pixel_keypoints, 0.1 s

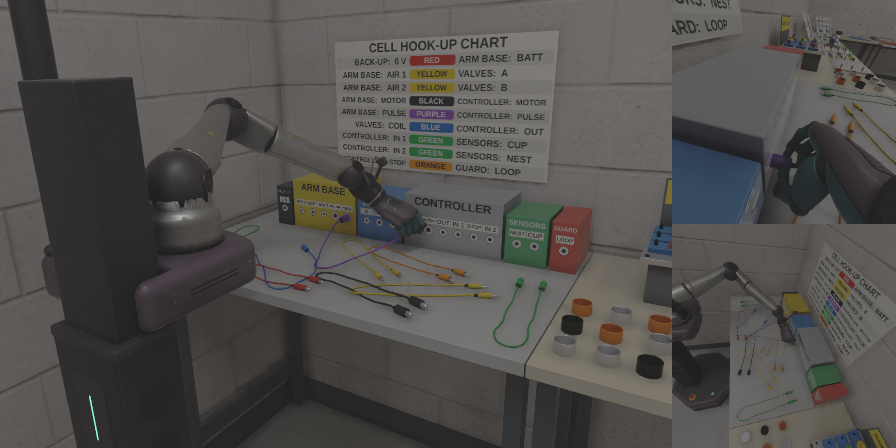R 204 24 1471, 34 70 62, 78 16 -61, 5, tips 16 33 106, 18 61 109, 7 45 63, -10 43 56, -22 42 51. Base. Camera 509, -4 -96 -29

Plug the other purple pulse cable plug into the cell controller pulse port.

R562462500569509501579513498t500498500i500502500m500500500r500500500l501499501 B500500500
